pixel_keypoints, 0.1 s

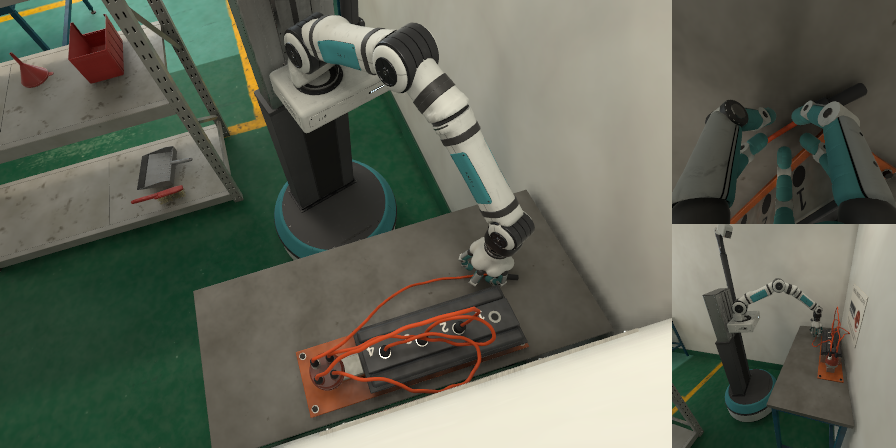R 389 123 1013, 10 45 89, -4 89 -45, 40, tips 0 -28 147, 27 -9 146, 16 22 147, -16 23 146, -27 -9 147. Base. Camera 1828, -9 -44 -89

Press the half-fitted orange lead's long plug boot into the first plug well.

R653544514641551514644587511t500501500i500500500m500500500r500500500l500500500 B500500500
